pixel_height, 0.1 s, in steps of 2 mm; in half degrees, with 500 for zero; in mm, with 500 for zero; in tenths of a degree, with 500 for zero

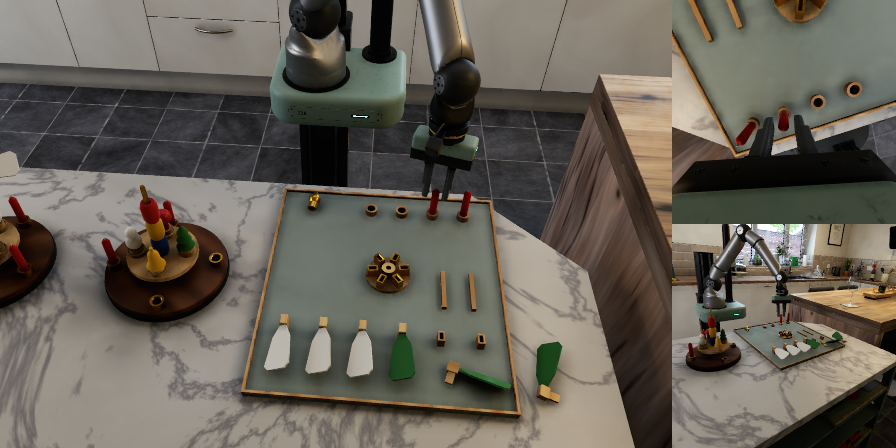R 193 764 826, -5 99 -13, -94 0 34, 26. Base. Camera 1699, 0 72 70, 100 0 0

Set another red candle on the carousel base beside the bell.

R434193463500500500500 B500500500
